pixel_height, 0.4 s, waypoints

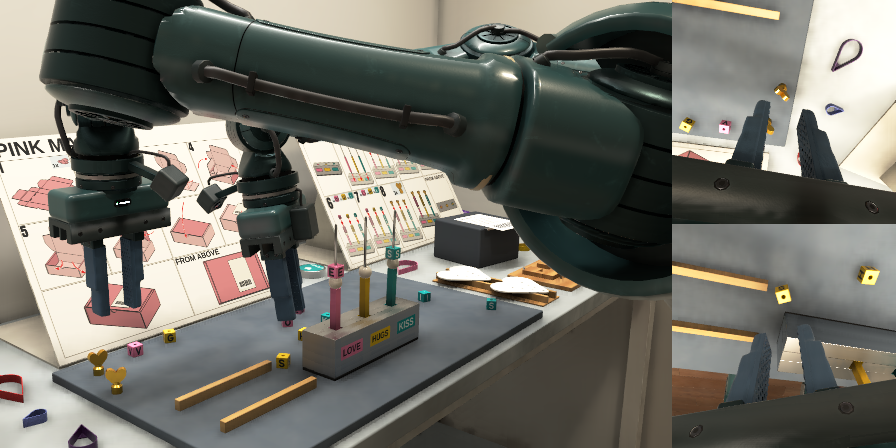R -51 279 807, 17 99 -4, 25 0 97, 25. L -227 248 733, 0 100 1, -70 1 -72, 25. Base. Camera 370, 0 22 98, 100 -1 0

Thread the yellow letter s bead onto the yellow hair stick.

R286354027500494500500 L116298122500500500500 B500500500
